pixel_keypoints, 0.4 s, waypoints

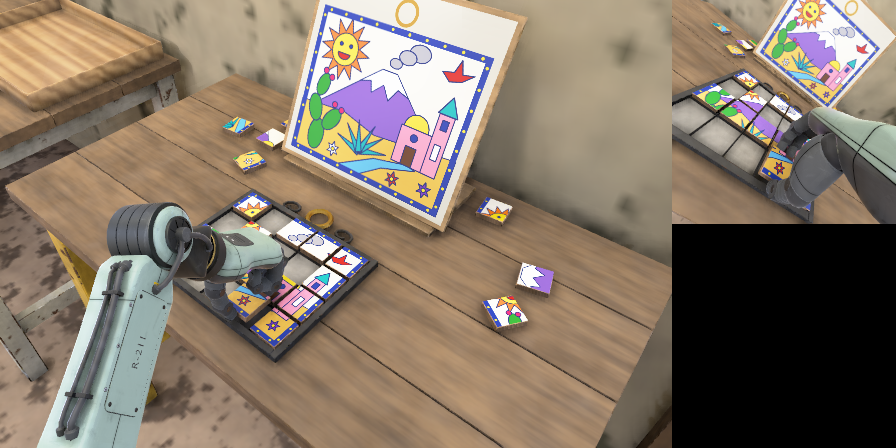R -134 108 816, 0 73 68, 65 -52 56, 48, tips 20 21 148, 31 88 150, 9 88 150, -13 52 67. Base. Camera 674, 0 -73 -68

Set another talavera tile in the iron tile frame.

R401524504393630502428587505t500498500i500502500m500503500r500500500 B500500500
